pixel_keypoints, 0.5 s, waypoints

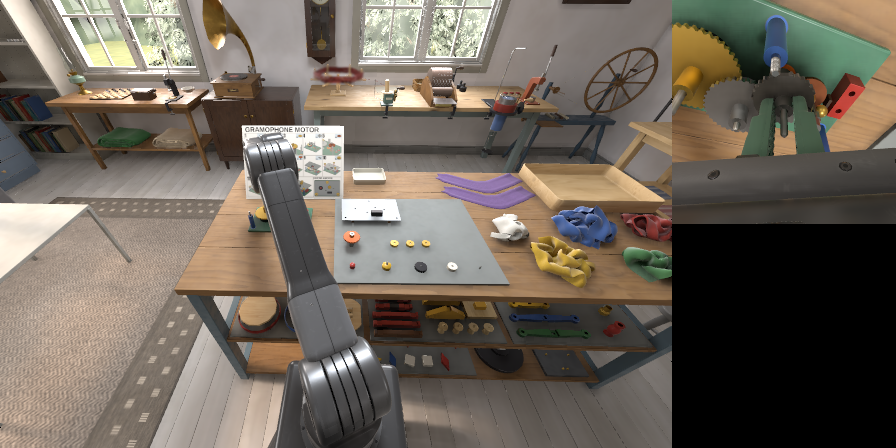R -189 -73 1001, 9 88 47, 92 -26 30, 15. Base. Head 3 41. Camera 679, 0 -75 -66

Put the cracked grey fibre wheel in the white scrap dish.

R442417484446464487451461483 B500500500 E499500
